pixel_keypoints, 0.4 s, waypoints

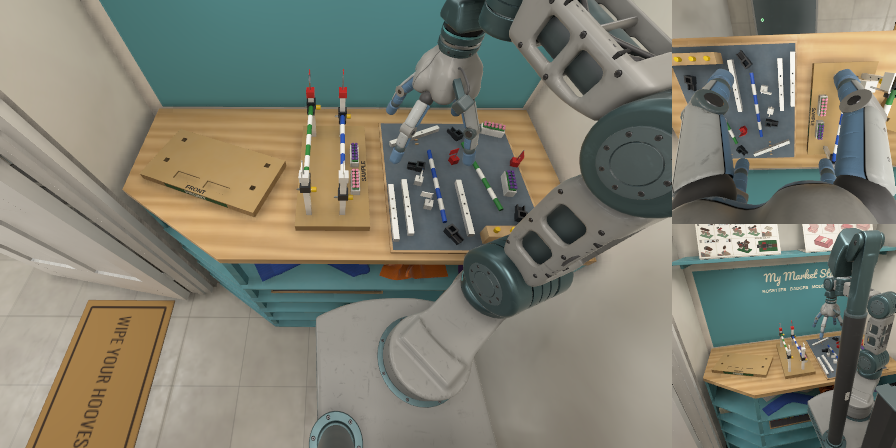R 179 -180 574, 0 50 86, -68 -63 37, 160, tips 0 -93 158, 93 0 158, 0 93 158, -93 0 158. Base. Camera 673, 0 -50 -87

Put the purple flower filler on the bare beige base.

R610273500m500500500 B511500466
